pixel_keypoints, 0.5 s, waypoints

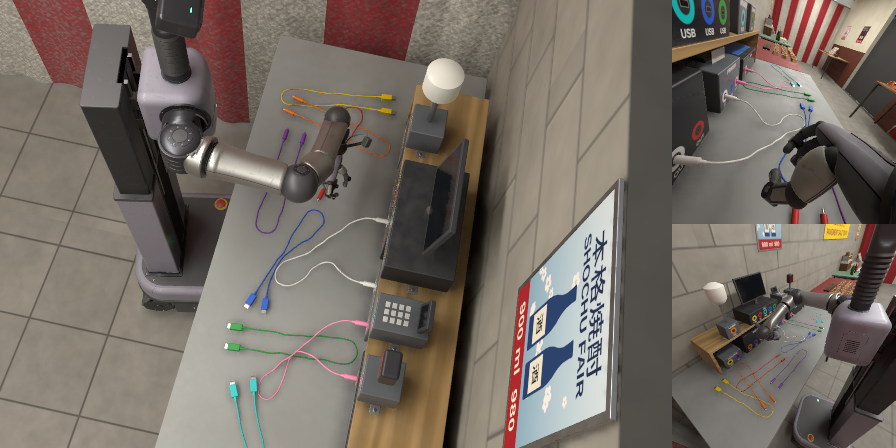R 15 -88 1922, 34 63 70, -60 72 -36, 15, tips 14 20 91, 14 59 91, 5 37 62, -8 34 55. Base. Camera 1816, 7 -42 -91

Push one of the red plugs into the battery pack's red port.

R485363544484421532470414539t500500500i500501500m500500500r500501500 B500500500
